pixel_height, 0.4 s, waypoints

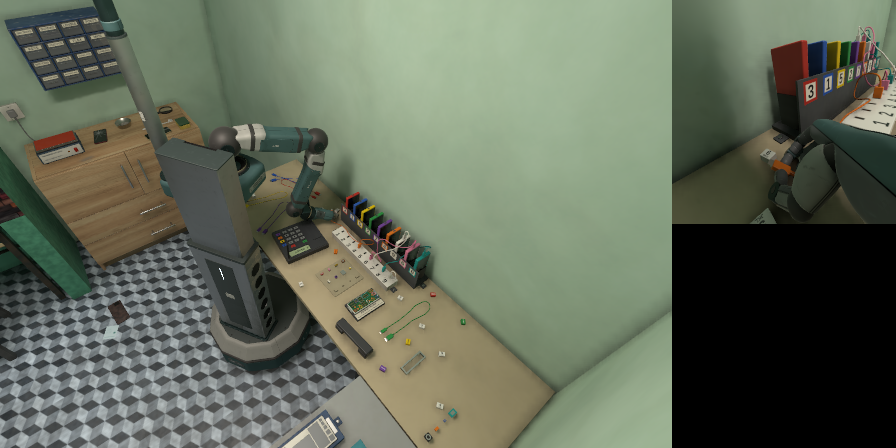R -2 1248 1251, 31 67 67, 91 0 -42, 1, tips 18 34 106, 19 54 107, 6 45 63. Base. Camera 1249, 1 73 69, 100 -1 0

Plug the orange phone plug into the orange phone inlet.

R331211012501500499499t501512493i504483488m500500500 B500500500
